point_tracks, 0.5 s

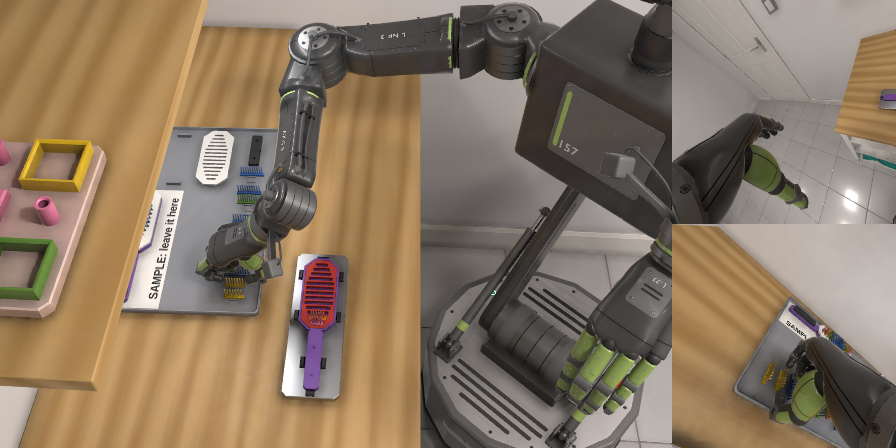R -172 99 1285, 1 61 79, -100 -3 4, 22, tips 16 21 106, 17 72 107, 6 43 74, -10 40 66, -21 39 60. L 286 140 819, 1 61 79, 70 -57 43, 96, tips 15 12 123, 21 -106 124, 4 -106 125, -13 -107 122, -28 -104 102. Base. Camera 1087, -1 -61 -79
0: (225.3, 239.0, 1.191)
1: (246.2, 281.5, 1.284)
2: (222.0, 280.6, 1.286)
3: (0.016, 0.021, 0.106)
4: (0.017, 0.072, 0.107)
5: (0.006, 0.043, 0.074)
6: (-0.010, 0.040, 0.066)
7: (-0.021, 0.039, 0.060)
10: (631.3, 292.0, 0.725)
11: (627.0, 318.5, 0.844)
12: (568.0, 387.1, 0.795)
13: (0.015, 0.012, 0.123)
14: (0.021, -0.106, 0.124)
15: (0.004, -0.106, 0.125)
16: (-0.013, -0.107, 0.122)
17: (-0.028, -0.104, 0.102)
base: (0.000, 0.000, 0.000)

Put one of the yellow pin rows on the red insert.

0: (225.7, 238.7, 1.191)
1: (244.4, 281.2, 1.285)
2: (224.6, 280.5, 1.286)
3: (0.017, 0.026, 0.106)
4: (0.018, 0.067, 0.107)
6: (-0.010, 0.041, 0.065)
7: (-0.021, 0.039, 0.059)
10: (631.6, 291.9, 0.725)
11: (627.2, 318.3, 0.844)
12: (568.1, 386.8, 0.795)
